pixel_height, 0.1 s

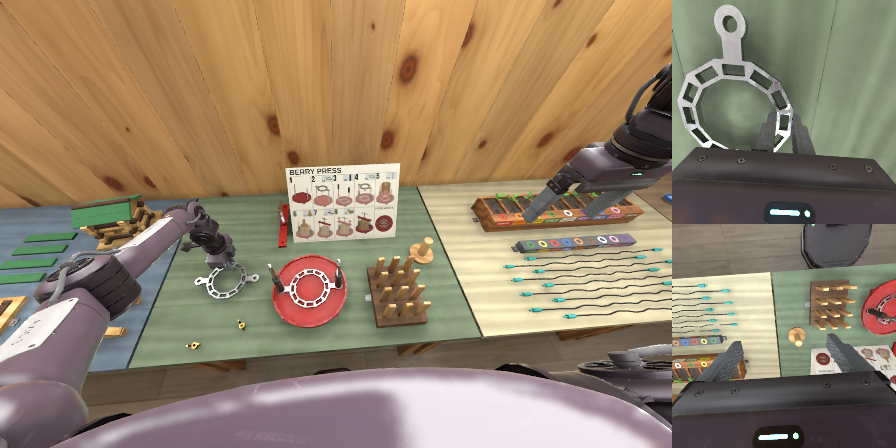R 407 305 265, 0 100 0, -99 0 -10, 110. L -392 748 395, 0 100 0, -6 0 100, 18. Base. Camera 777, 0 79 62, 100 0 0

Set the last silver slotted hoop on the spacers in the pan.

R562212473 L225258072500500500482 B500500500
